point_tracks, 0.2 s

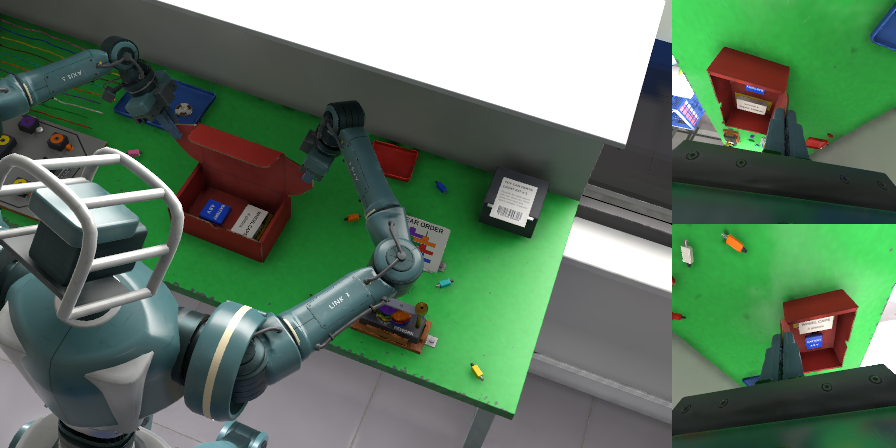R -54 -98 1733, -33 45 83, -39 74 -55, 2. L -334 -194 1803, 43 67 60, 35 -74 58, 2. Base. Camera 1511, 3 -59 -81
0: (327.6, 143.1, 1.634)
1: (310.6, 170.6, 1.739)
2: (306.2, 178.2, 1.727)
10: (143.9, 86.8, 1.731)
11: (178.7, 127.0, 1.810)
12: (173.9, 134.1, 1.797)
base: (0.000, 0.000, 0.000)

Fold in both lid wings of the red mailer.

0: (327.3, 144.3, 1.632)
1: (310.7, 171.2, 1.738)
2: (306.3, 178.3, 1.727)
10: (143.3, 87.3, 1.730)
11: (178.0, 127.5, 1.809)
12: (173.8, 134.1, 1.797)
